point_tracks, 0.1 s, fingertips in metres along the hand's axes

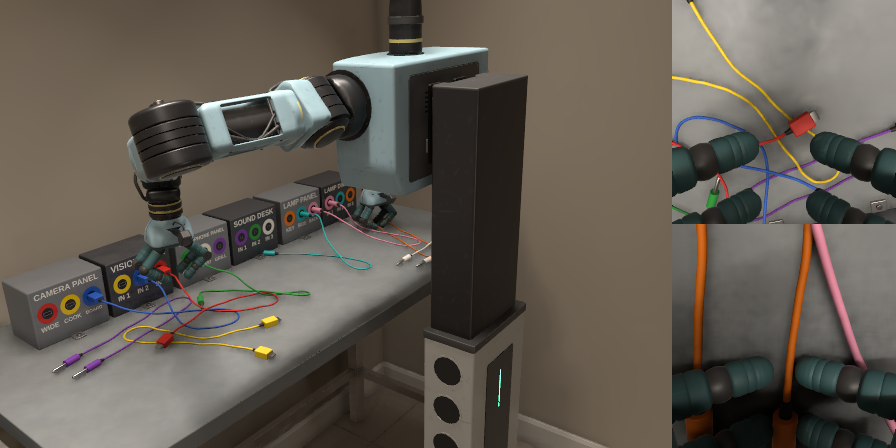R 114 16 1897, 4 94 34, -83 22 -52, 10, tips 19 -13 109, 19 13 109, -19 14 109, -19 -14 109. L -304 110 1230, 4 94 33, -82 22 -53, 25, tips 19 21 109, 19 -20 109, -19 -20 109, -19 20 109. Base. Camera 641, -4 -94 -33
0: (373.2, 189.0, 1.856)
1: (378.3, 227.3, 1.904)
2: (370.1, 229.7, 1.889)
3 thumb: (0.019, -0.013, 0.109)
4 index: (0.019, 0.013, 0.109)
5 middle: (-0.019, 0.014, 0.109)
6 ring: (-0.019, -0.014, 0.109)
10: (166.3, 221.5, 1.190)
11: (162.8, 284.6, 1.218)
12: (185.3, 278.3, 1.242)
13 thumb: (0.019, 0.021, 0.109)
14 index: (0.019, -0.020, 0.109)
15 middle: (-0.019, -0.020, 0.109)
16 ring: (-0.019, 0.020, 0.109)
base: (0.000, 0.000, 0.000)

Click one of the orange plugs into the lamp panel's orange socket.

0: (373.2, 189.4, 1.856)
1: (377.2, 228.1, 1.902)
2: (371.3, 229.9, 1.891)
3 thumb: (0.019, -0.008, 0.109)
4 index: (0.019, 0.008, 0.109)
5 middle: (-0.019, 0.015, 0.109)
6 ring: (-0.019, -0.015, 0.109)
10: (166.2, 221.4, 1.191)
11: (162.8, 284.6, 1.219)
12: (185.3, 278.3, 1.242)
14 index: (0.019, -0.021, 0.109)
15 middle: (-0.019, -0.021, 0.109)
16 ring: (-0.019, 0.021, 0.109)
